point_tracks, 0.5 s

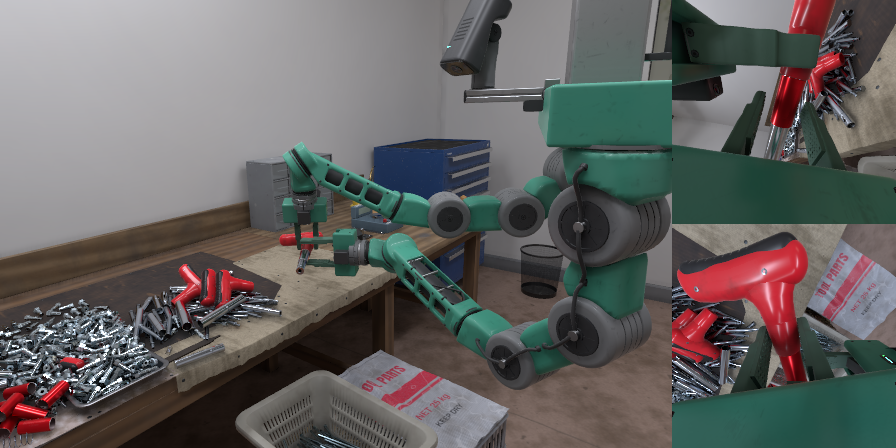R -75 65 1221, 4 89 45, 100 -2 -4, 33. L -84 70 1162, -97 0 25, 6 96 26, 46. Base. Camera 531, -3 -97 -26
0: (304.1, 206.6, 1.167)
1: (297.2, 247.3, 1.222)
2: (317.0, 247.0, 1.220)
10: (347.7, 251.4, 1.132)
11: (303.0, 262.6, 1.171)
12: (300.9, 238.1, 1.154)
base: (0.000, 0.000, 0.000)

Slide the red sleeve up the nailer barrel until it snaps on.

0: (305.1, 206.2, 1.174)
1: (304.2, 246.6, 1.228)
2: (311.6, 246.5, 1.227)
10: (356.4, 252.0, 1.124)
11: (311.1, 263.1, 1.163)
12: (309.1, 238.5, 1.146)
